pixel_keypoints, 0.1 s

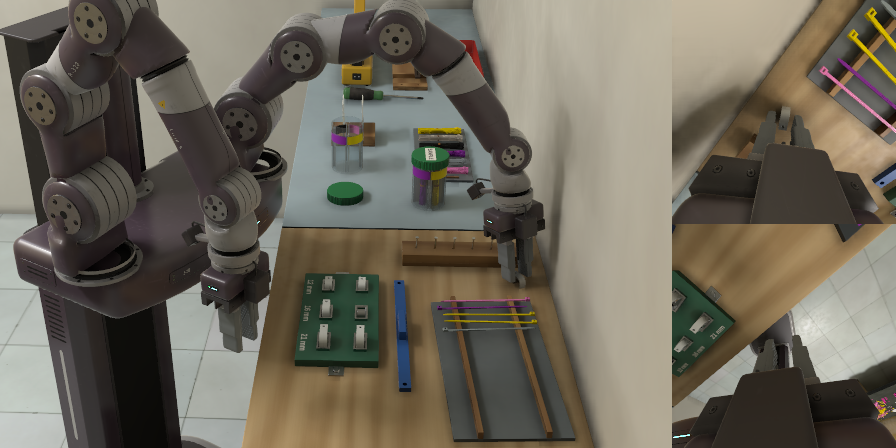R -136 159 1354, 1 87 49, -54 42 -73, 24. L 317 82 1675, 12 92 37, -89 26 -37, 24. Base. Camera 920, 0 -87 -49

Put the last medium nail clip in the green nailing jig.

R399558500413653500394677500 L675474500 B500500500
